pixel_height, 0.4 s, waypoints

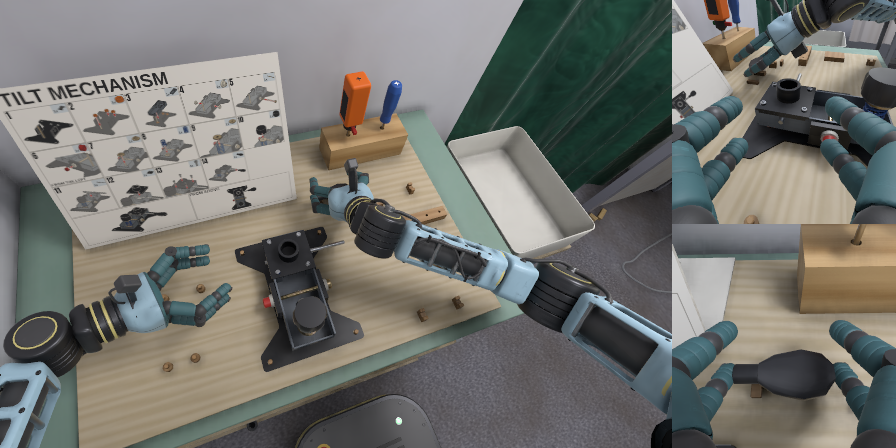R 63 625 432, -28 57 77, 94 0 33, 66, tips 19 -41 131, 19 41 131, -19 46 131, -19 -46 131. L -141 566 203, 81 22 55, 56 1 -83, 59, tips 19 38 131, 19 -38 131, -19 -37 132, -19 38 131. Base. Camera 692, 9 87 48, 99 -11 0

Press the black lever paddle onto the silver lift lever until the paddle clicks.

R335187070500500500501t500500500i500501500m500487500r500511500 L210274125500500500501t500500500i500500500m500500500r500500501 B500500500
